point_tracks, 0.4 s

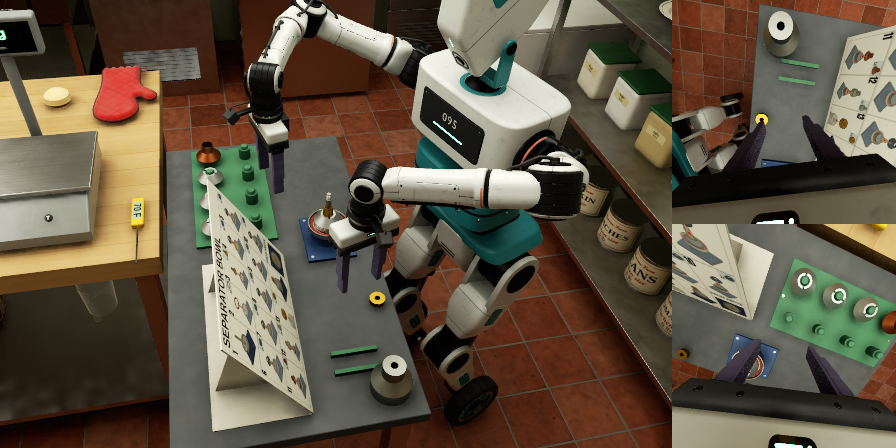R -152 -113 1395, -3 71 70, -43 -64 64, 84. L 48 111 1216, -4 71 70, -88 31 -37, 68. Base. Camera 1953, 4 -71 -70
0: (267.3, 132.6, 1.311)
1: (278.1, 188.1, 1.362)
2: (262.1, 161.7, 1.428)
10: (362.7, 236.5, 1.132)
11: (339.6, 285.1, 1.200)
12: (376.9, 270.1, 1.232)
base: (0.000, 0.000, 0.000)

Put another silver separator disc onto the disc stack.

0: (226.6, 145.3, 1.333)
1: (238.3, 199.5, 1.384)
2: (225.1, 172.8, 1.451)
10: (362.5, 236.5, 1.132)
11: (339.5, 285.1, 1.200)
12: (376.8, 270.1, 1.232)
